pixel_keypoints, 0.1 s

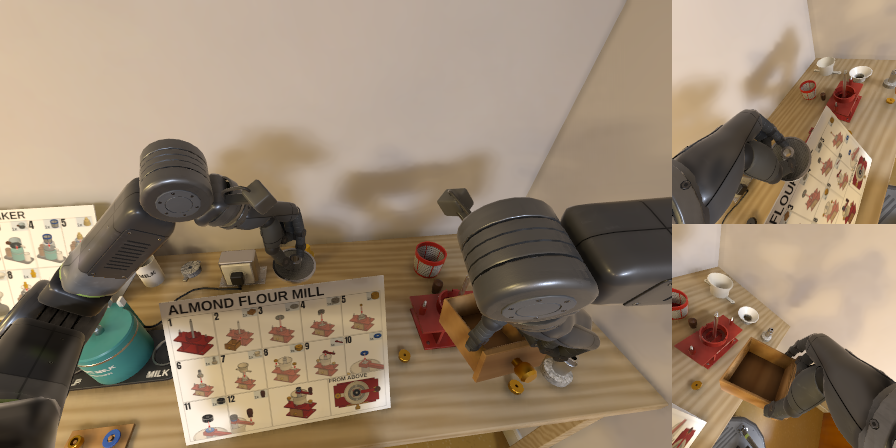R 224 146 363, -3 73 68, 97 -13 19, 54, tips 15 0 125, 15 93 126, 6 45 63, -10 42 56, -22 41 51. L -72 57 473, 22 83 51, -48 55 -68, 7, tips 16 -31 124, 15 -62 126, 7 -45 62, -10 -43 55, -22 -42 51. Base. Camera 691, 0 -78 -63

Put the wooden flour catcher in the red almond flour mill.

R720582503649670506687656499t502537497i503464497m500500500r500500501l500500500 L434456501455554506461542496t501488496i502511497m500500500r500500500l501500500 B494446501
